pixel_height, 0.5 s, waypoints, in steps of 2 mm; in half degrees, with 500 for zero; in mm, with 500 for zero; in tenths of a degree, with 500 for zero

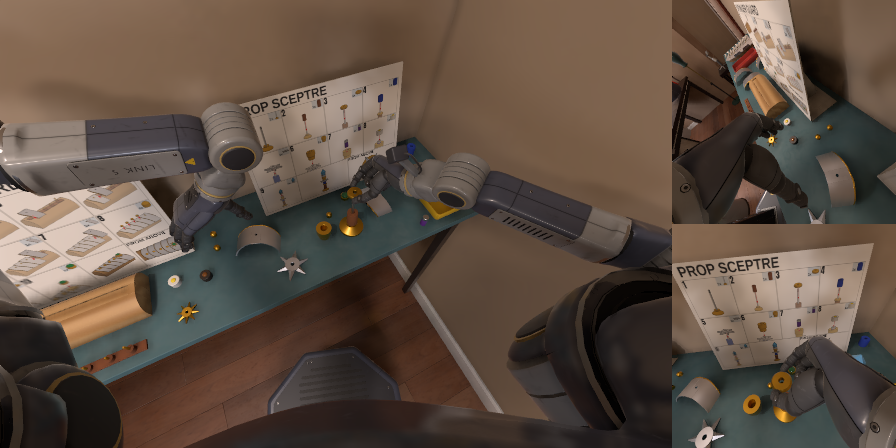R 45 465 381, -64 77 -4, -5 1 100, 18, tips 15 23 124, 15 69 125, 6 44 67, -10 42 59, -22 41 54. L -235 447 281, 6 99 11, 95 -9 29, 96, tips 15 12 123, 21 -106 124, 4 -106 125, -13 -107 122, -28 -104 102. Base. Camera 1420, 0 85 53, 100 0 0

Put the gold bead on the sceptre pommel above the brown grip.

R355193472500500500485t500505499i501495499m500500500r500500500l501499500 L217223487500500500500 B500500500
